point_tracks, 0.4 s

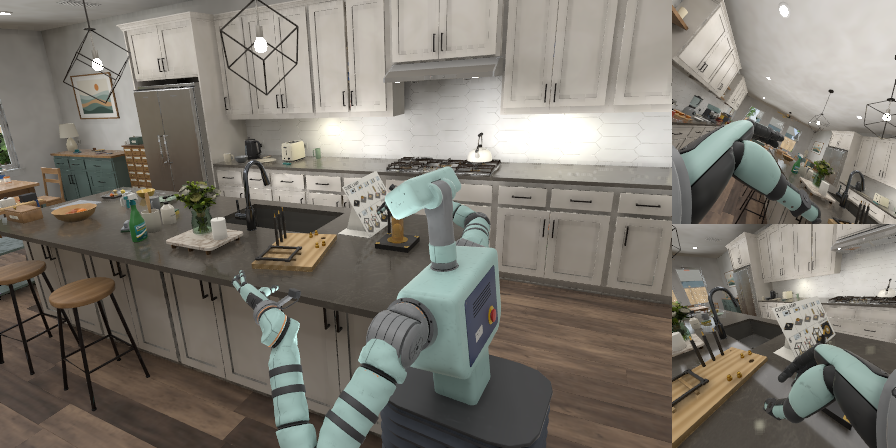R 188 -56 1871, -72 62 30, 11 -32 94, 16, tips 13 20 104, 13 59 105, 5 37 62. L -202 149 1128, 5 -26 96, 93 36 5, 81, tips 13 10 103, 18 -89 104, 3 -89 105. Base. Camera 786, -6 -95 -31
0: (399.9, 192.2, 1.835)
1: (378.4, 211.3, 1.854)
2: (378.6, 208.9, 1.887)
3: (0.013, 0.020, 0.104)
4: (0.013, 0.059, 0.105)
5: (0.005, 0.037, 0.062)
10: (246.2, 300.1, 1.012)
11: (275.5, 287.0, 1.131)
12: (239.1, 273.3, 1.125)
13: (0.013, 0.010, 0.103)
14: (0.018, -0.089, 0.104)
15: (0.003, -0.089, 0.105)
base: (0.000, 0.000, 0.000)

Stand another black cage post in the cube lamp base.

0: (401.1, 192.5, 1.840)
1: (379.6, 211.5, 1.858)
2: (379.7, 209.1, 1.892)
3: (0.013, 0.019, 0.104)
10: (249.0, 297.9, 1.016)
11: (277.9, 285.3, 1.134)
12: (241.7, 271.4, 1.129)
base: (0.024, 0.005, -0.007)
